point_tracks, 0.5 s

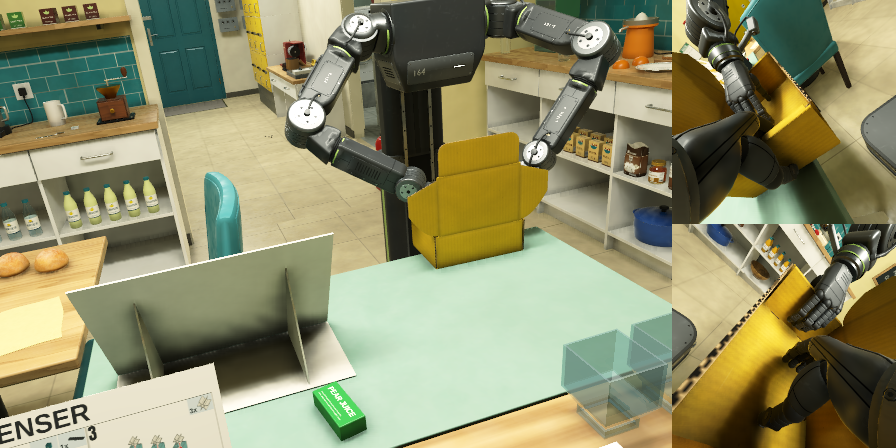R 295 56 1386, 13 95 29, 99 -14 2, 69, tips 13 -2 104, 18 80 105, 4 80 105, -11 80 102, -23 81 89. L 426 12 1421, 11 91 39, 94 -22 26, 24, tips 13 -25 103, 17 -61 105, 4 -62 105, -10 -64 102, -23 -61 92. Base. Camera 636, -11 -92 -39
0: (449.9, 199.3, 1.352)
1: (435.5, 248.0, 1.385)
2: (470.8, 243.0, 1.387)
3: (0.013, -0.002, 0.104)
4: (0.018, 0.080, 0.105)
5: (0.004, 0.080, 0.105)
6: (-0.011, 0.080, 0.102)
7: (-0.023, 0.081, 0.089)
10: (501.3, 183.6, 1.374)
11: (508.5, 225.7, 1.427)
12: (493.7, 229.6, 1.415)
13: (0.013, -0.025, 0.103)
14: (0.017, -0.061, 0.105)
15: (0.004, -0.062, 0.105)
16: (-0.010, -0.064, 0.102)
17: (-0.023, -0.061, 0.092)
base: (0.000, 0.000, 0.000)

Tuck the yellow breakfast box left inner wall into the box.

0: (449.0, 203.4, 1.356)
1: (435.4, 251.7, 1.390)
2: (469.3, 246.8, 1.391)
3: (0.013, 0.001, 0.105)
4: (0.018, 0.079, 0.105)
6: (-0.011, 0.079, 0.103)
10: (503.5, 182.4, 1.375)
11: (506.7, 225.6, 1.424)
12: (500.0, 227.4, 1.419)
13: (0.014, -0.041, 0.099)
14: (0.017, -0.046, 0.102)
15: (0.003, -0.048, 0.101)
16: (-0.010, -0.060, 0.102)
17: (-0.023, -0.058, 0.092)
